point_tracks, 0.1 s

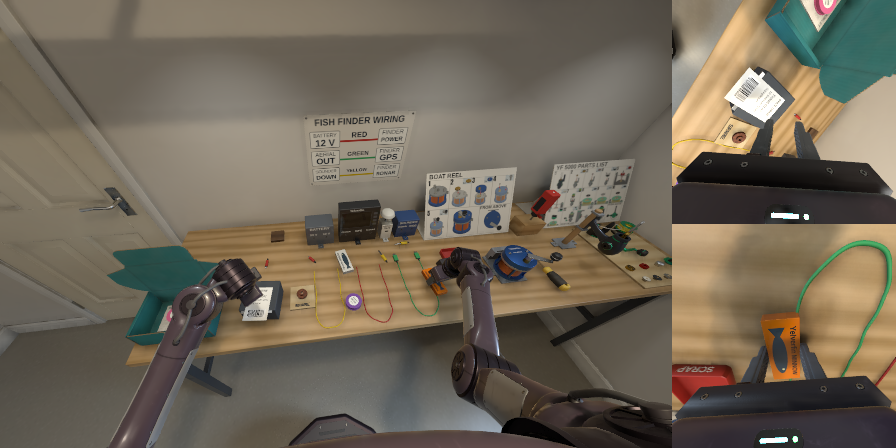R 384 219 866, -7 53 85, -96 18 -19, 43. L -258 178 652, -24 31 92, -60 -79 11, 30. Base. Camera 784, 0 -71 -70
0: (450.0, 268.4, 0.765)
1: (441.6, 277.6, 0.872)
2: (427.2, 281.4, 0.860)
10: (240.3, 281.0, 0.541)
11: (241.7, 277.0, 0.654)
12: (251.2, 291.1, 0.649)
base: (0.000, 0.000, 0.000)

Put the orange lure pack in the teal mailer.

0: (451.3, 266.0, 0.755)
1: (441.8, 275.9, 0.862)
2: (428.9, 279.3, 0.851)
